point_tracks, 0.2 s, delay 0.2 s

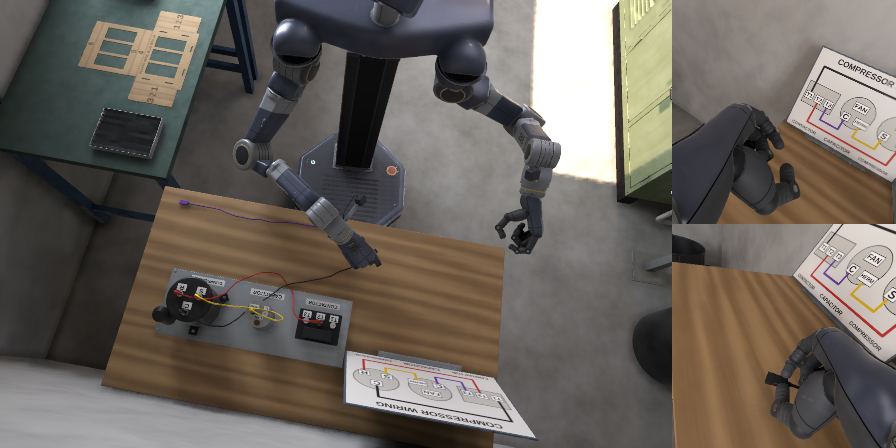R 105 94 1370, 31 25 92, 58 71 -39, 2, tips 17 34 106, 18 57 109, 6 45 62, -10 42 56, -22 42 51. L 422 50 1163, -65 62 44, -59 -77 23, 9, tips 17 -29 107, 18 -64 107, 7 -43 74, -10 -40 66, -21 -39 59. Base. Camera 1360, 5 -32 -95
0: (359.7, 246.7, 1.260)
1: (368.3, 252.0, 1.374)
2: (372.7, 257.4, 1.366)
3: (0.017, 0.034, 0.106)
4: (0.018, 0.057, 0.109)
5: (0.006, 0.045, 0.062)
6: (-0.010, 0.042, 0.056)
7: (-0.022, 0.042, 0.051)
10: (543.0, 212.7, 1.111)
11: (498.8, 238.4, 1.166)
12: (506.6, 247.5, 1.160)
13: (0.017, -0.029, 0.107)
14: (0.018, -0.064, 0.107)
15: (0.007, -0.043, 0.074)
16: (-0.010, -0.040, 0.066)
17: (-0.021, -0.039, 0.059)
base: (0.000, 0.000, 0.000)

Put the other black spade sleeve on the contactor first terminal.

0: (355.5, 250.2, 1.236)
1: (361.6, 263.8, 1.345)
2: (366.7, 267.7, 1.336)
3: (0.019, 0.048, 0.099)
4: (0.021, 0.043, 0.100)
5: (0.006, 0.045, 0.063)
6: (-0.011, 0.042, 0.056)
7: (-0.021, 0.042, 0.050)
10: (543.0, 212.6, 1.111)
11: (498.8, 238.3, 1.166)
12: (506.7, 247.5, 1.160)
14: (0.017, -0.064, 0.107)
17: (-0.021, -0.040, 0.060)
